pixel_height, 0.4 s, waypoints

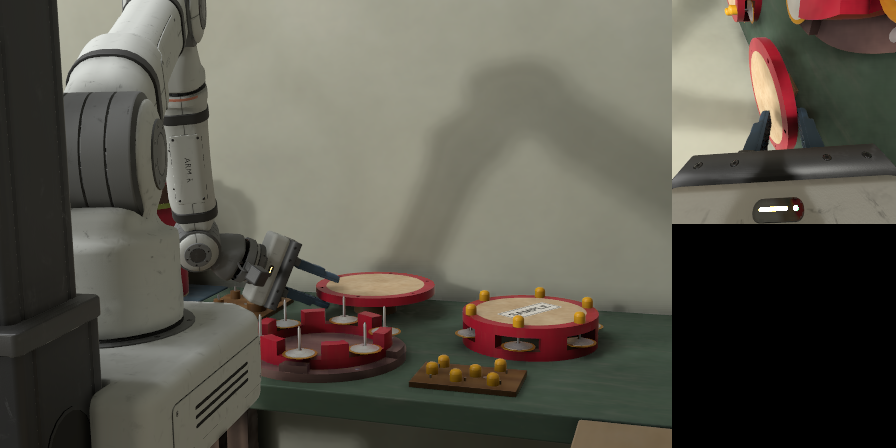R -23 348 1483, 86 41 31, -39 91 -14, 33. Base. Camera 397, 0 16 99, 100 2 0

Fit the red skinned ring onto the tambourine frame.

R324277068506500483467
